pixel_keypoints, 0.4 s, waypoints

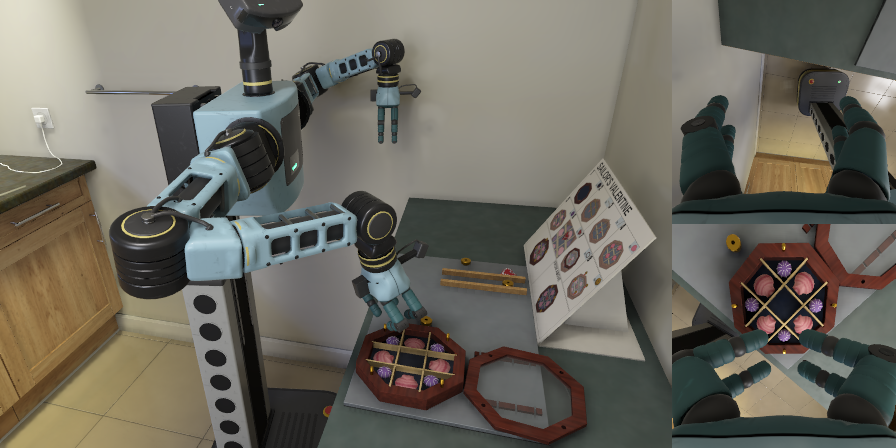R 103 168 831, 25 81 53, 48 38 -79, 26, tips 19 -21 109, 19 21 109, -19 22 109, -19 -21 109. L 151 -266 1376, 4 89 44, -11 45 -89, 112, tips 19 66 131, 19 -66 131, -19 -66 131, -19 66 131. Base. Camera 662, -4 -90 -44

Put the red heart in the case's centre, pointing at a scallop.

R544564500549630502566653497t500500500i500499500m500500500r500500500 L551300500550371503551354497t500500500i500500501r500500500 B500503530
